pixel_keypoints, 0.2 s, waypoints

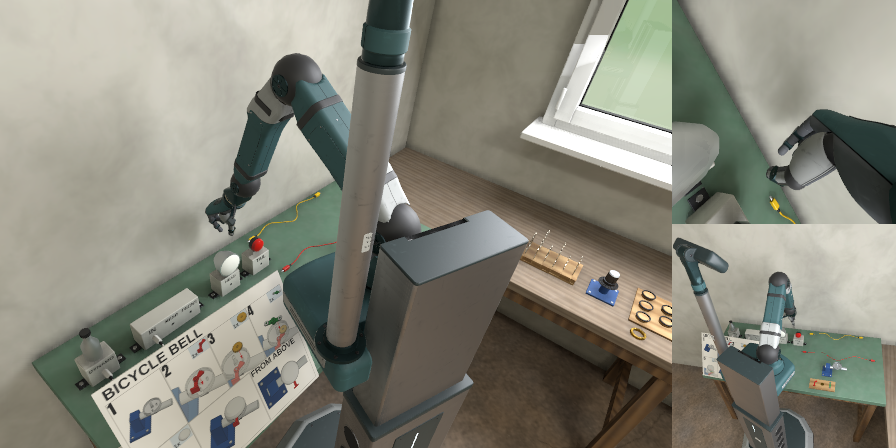R -330 18 1271, 6 69 72, -91 -25 31, 12, tips 15 28 125, 15 66 125, 6 44 74. Camera 953, 9 -79 -61

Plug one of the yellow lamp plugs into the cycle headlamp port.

R394460544403506540399501539t500499500i500500500m500500500
